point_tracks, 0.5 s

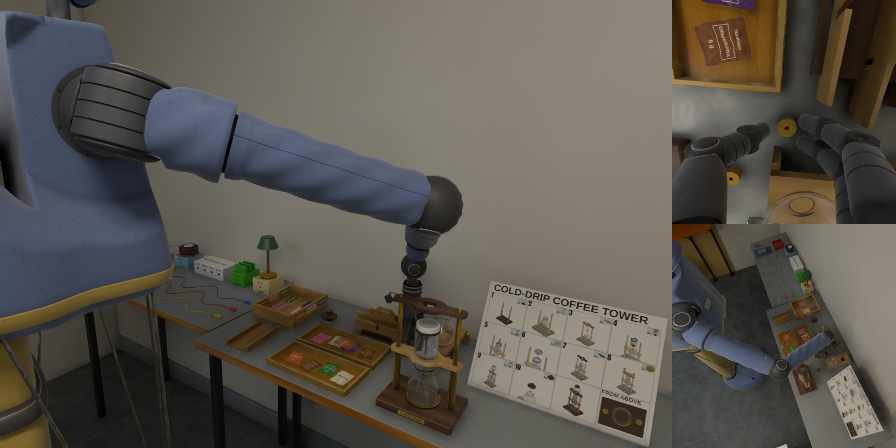R 227 380 1371, -2 97 25, 52 -20 83, 36, tips 0 -30 177, 15 28 178, -15 28 178. Base. Camera 735, 2 -97 -25
0: (409.8, 308.9, 1.342)
1: (404.0, 348.0, 1.348)
2: (410.8, 340.4, 1.394)
3: (0.000, -0.030, 0.177)
4: (0.015, 0.028, 0.178)
5: (-0.015, 0.028, 0.178)
base: (0.000, 0.000, 0.000)

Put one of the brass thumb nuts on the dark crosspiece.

0: (409.7, 311.5, 1.344)
1: (403.9, 350.6, 1.350)
2: (410.8, 342.8, 1.397)
5: (-0.015, 0.029, 0.178)
